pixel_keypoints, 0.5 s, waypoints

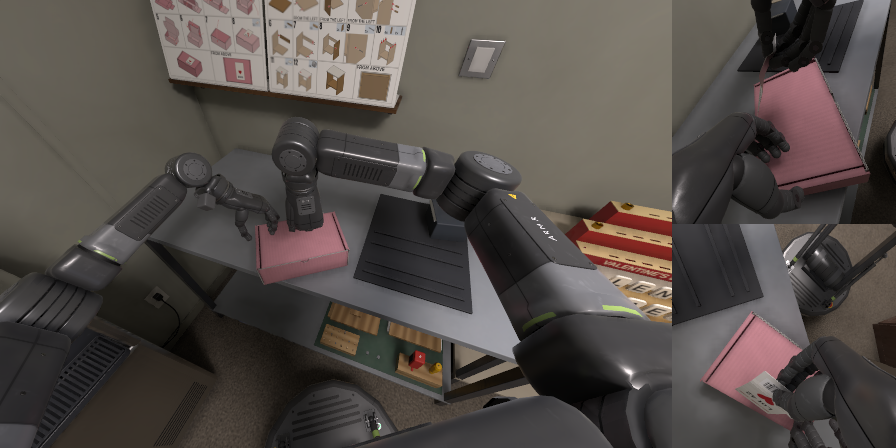R -66 -28 562, -19 -2 98, 18 98 5, 0, tips 15 43 124, 20 54 125, 4 53 125, -12 48 121, -28 67 109. L -206 25 611, 0 80 60, -88 28 -38, 45, tips 15 -17 124, 21 -77 125, 4 -77 125, -13 -78 121, -28 -80 109. Base. Head -12 44. Camera 1382, 1 -68 -73

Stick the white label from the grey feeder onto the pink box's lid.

R471485508466479506469495507t501514494i500490496m500496498r500500500l500500500 L414454500410518498437506503t500500500i500500500m500500500r500500500l500500500 B500500500
